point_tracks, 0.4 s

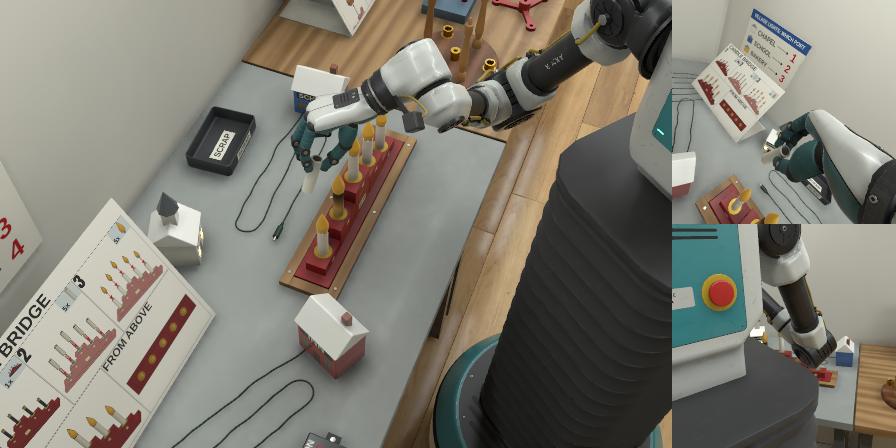R -31 -97 1237, -29 69 66, -95 -14 -28, 11, tips 15 33 124, 24 58 125, 5 59 125, -10 43 56, -22 42 51. Base. Camera 1236, 0 -59 -81
0: (337.7, 101.3, 1.158)
1: (324.6, 163.1, 1.241)
2: (306.1, 160.1, 1.233)
3: (0.015, 0.033, 0.124)
4: (0.024, 0.058, 0.125)
5: (0.005, 0.059, 0.125)
6: (-0.010, 0.043, 0.056)
7: (-0.022, 0.042, 0.051)
base: (0.000, 0.000, 0.000)

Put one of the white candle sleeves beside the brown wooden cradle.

0: (338.9, 102.2, 1.155)
1: (322.4, 163.4, 1.237)
2: (310.3, 161.4, 1.231)
3: (0.017, 0.050, 0.118)
4: (0.022, 0.049, 0.122)
5: (0.005, 0.050, 0.121)
6: (-0.010, 0.042, 0.056)
7: (-0.022, 0.042, 0.050)
base: (0.022, 0.044, -0.123)
